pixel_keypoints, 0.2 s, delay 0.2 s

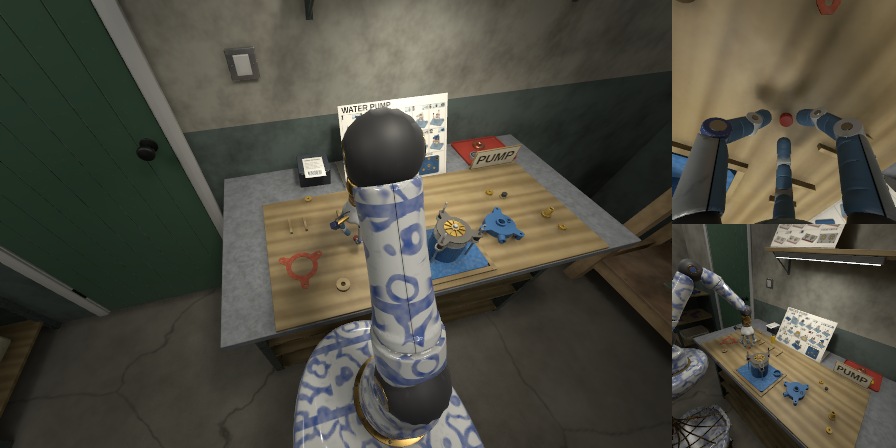R 63 31 828, 0 63 77, -21 -76 62, 34, tips 0 -25 146, 22 12 146, -22 13 146. Base. Camera 704, 0 -64 -77

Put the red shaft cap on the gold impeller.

R524472503523523499518499506i500500500m500501500 B500500500
